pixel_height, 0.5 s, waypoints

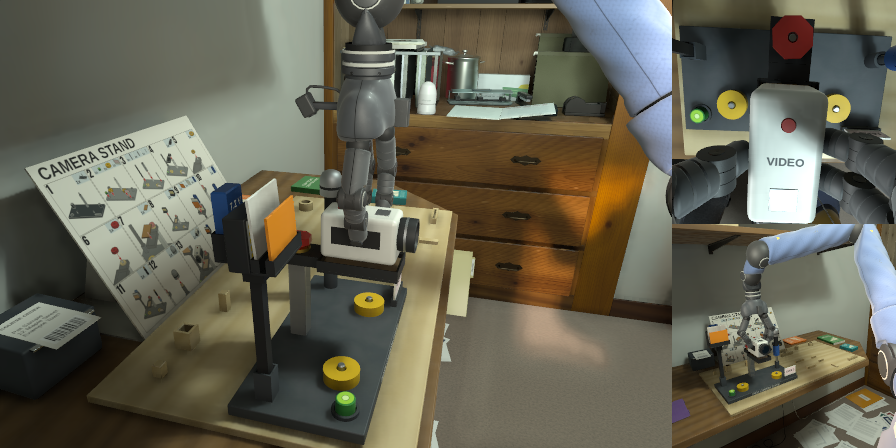R 38 237 585, 1 100 2, 29 -2 96, 45, tips 0 -34 176, 15 34 178, -15 34 178. Base. Camera 461, 0 39 92, 100 0 0

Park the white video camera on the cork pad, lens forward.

R364223215500500500485t500531488i500475493m500476493 B500500500
